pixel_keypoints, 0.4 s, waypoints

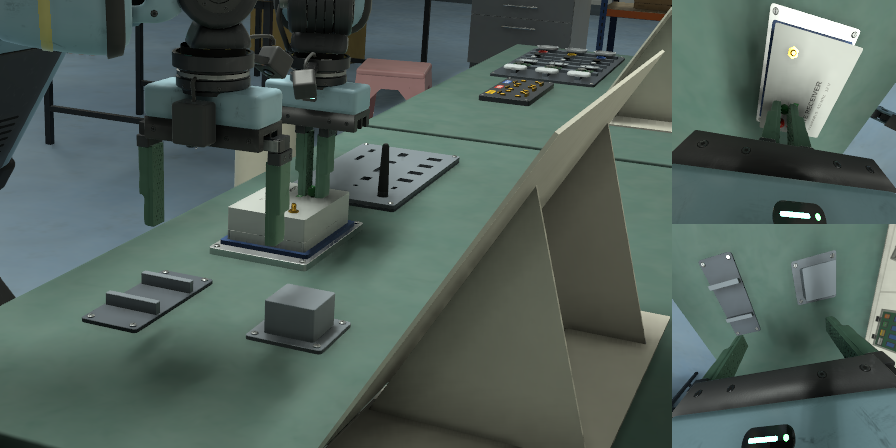R -109 -3 998, -3 95 30, 92 14 -35, 110. L -26 -45 1295, -5 95 30, -92 -15 35, 10. Base. Camera 412, 5 -95 -30

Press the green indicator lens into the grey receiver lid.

L481294501459442503495451499 B500500500
